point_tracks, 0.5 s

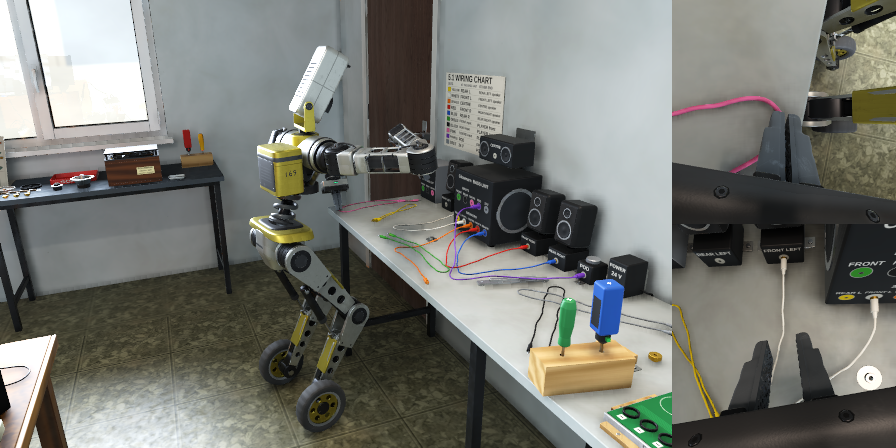R 331 -181 1984, 51 66 54, 52 26 -81, 23. L 12 -71 2269, 18 97 -13, -94 14 -30, 2. Base. Camera 698, -4 -94 -33
0: (408.9, 151.6, 1.918)
1: (419.1, 174.0, 2.001)
2: (426.5, 176.1, 1.966)
10: (332.7, 179.8, 2.284)
11: (335.4, 206.9, 2.266)
12: (340.1, 206.3, 2.272)
base: (0.000, 0.000, 0.000)

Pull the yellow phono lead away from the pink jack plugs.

10: (335.6, 182.4, 2.242)
11: (334.7, 210.5, 2.218)
12: (347.0, 208.8, 2.235)
